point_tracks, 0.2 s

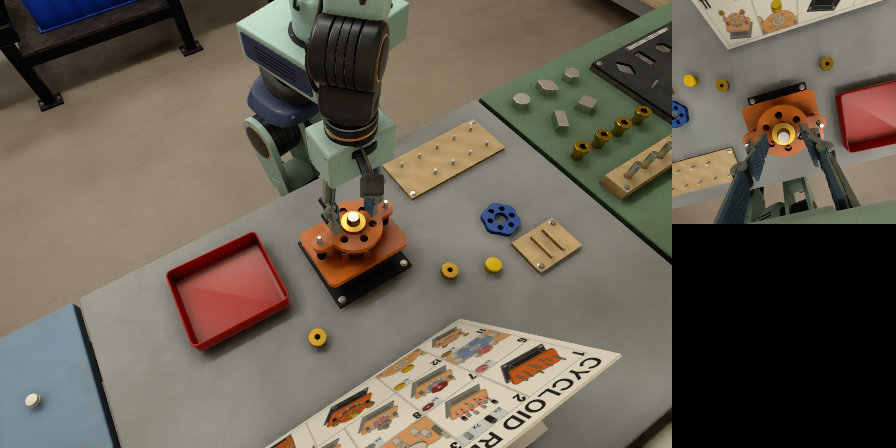R 26 -18 651, 4 54 84, -86 45 -24, 54. Base. Camera 682, -4 -53 -85
0: (350.6, 160.0, 0.550)
1: (371.9, 201.0, 0.660)
2: (330.8, 222.5, 0.642)
base: (0.000, 0.000, 0.000)

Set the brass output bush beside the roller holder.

0: (350.6, 163.5, 0.556)
1: (361.0, 209.1, 0.661)
2: (342.2, 219.2, 0.653)
